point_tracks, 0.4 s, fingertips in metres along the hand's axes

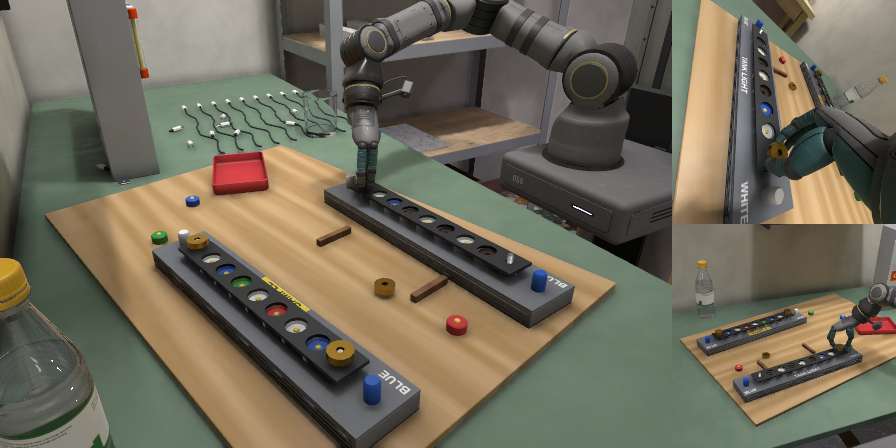R 53 -77 861, 1 88 48, -8 48 -87, 21, tips 14 21 104, 17 55 105, 3 55 105. Base. Camera 411, -3 -88 -47
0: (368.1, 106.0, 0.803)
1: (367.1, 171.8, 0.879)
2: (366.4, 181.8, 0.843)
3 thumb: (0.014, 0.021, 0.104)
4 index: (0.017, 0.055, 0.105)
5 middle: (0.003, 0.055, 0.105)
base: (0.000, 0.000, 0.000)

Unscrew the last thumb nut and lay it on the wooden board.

0: (367.5, 105.5, 0.807)
1: (360.4, 174.6, 0.870)
2: (373.3, 178.3, 0.855)
3 thumb: (0.012, 0.032, 0.102)
4 index: (0.017, 0.048, 0.103)
5 middle: (0.004, 0.052, 0.103)
